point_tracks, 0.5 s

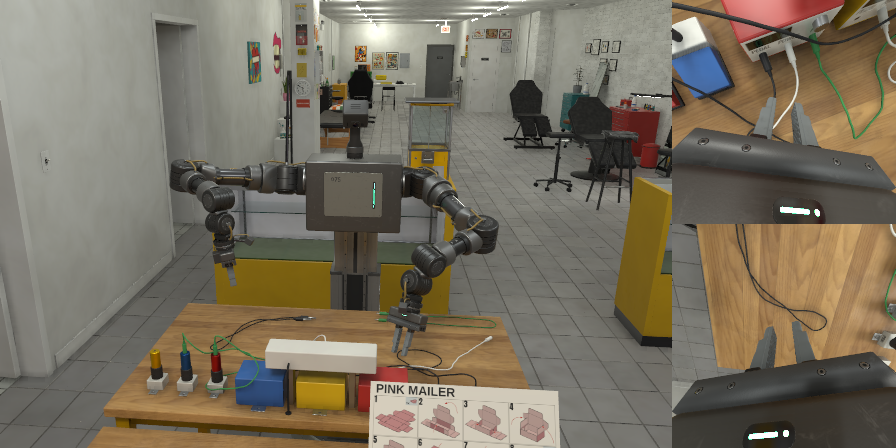R -349 191 1886, 14 94 33, 25 28 -93, 23. L 191 378 1671, -24 97 -2, -78 -18 59, 23. Base. Camera 943, 0 -96 -30
0: (224.5, 246.9, 1.847)
1: (231.2, 277.2, 1.906)
2: (232.2, 282.1, 1.866)
10: (408.4, 310.2, 1.674)
11: (392.7, 346.9, 1.684)
12: (404.9, 351.5, 1.658)
base: (0.000, 0.000, 0.000)

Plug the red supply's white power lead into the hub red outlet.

0: (224.5, 246.9, 1.847)
1: (231.2, 277.2, 1.906)
2: (232.3, 282.1, 1.866)
10: (423.5, 304.8, 1.680)
11: (405.6, 338.3, 1.710)
12: (414.0, 344.5, 1.674)
